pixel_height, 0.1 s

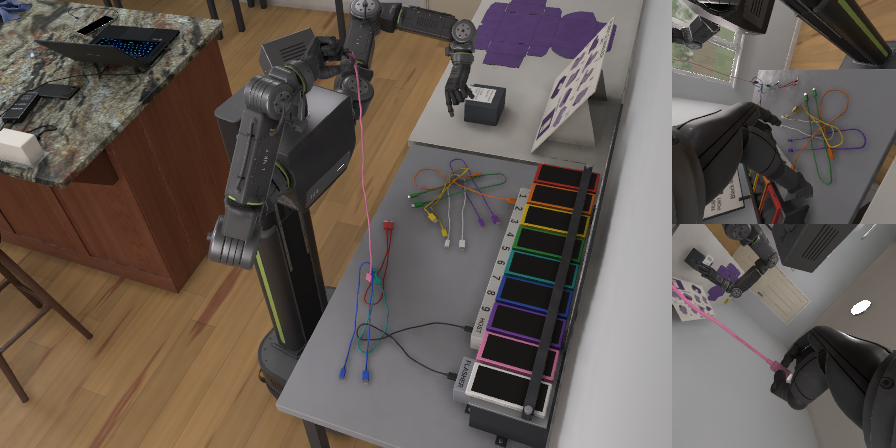R -39 666 1098, 98 0 19, -19 0 98, 1, tips 16 28 91, 16 46 91, 6 38 53, -9 36 46, -19 35 42. L 239 1155 1580, 32 91 -25, 68 -4 73, 61, tips 13 11 103, 13 -89 104, 5 -37 63, -8 -34 56, -18 -33 50. Base. Camera 1370, -8 71 70, 99 11 0

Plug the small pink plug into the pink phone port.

R354055704500500500499t501524475i504482489m500500500r500500500l500500500 L461104215t500500500i500499500m500500501r500500500l501500500 B500500500
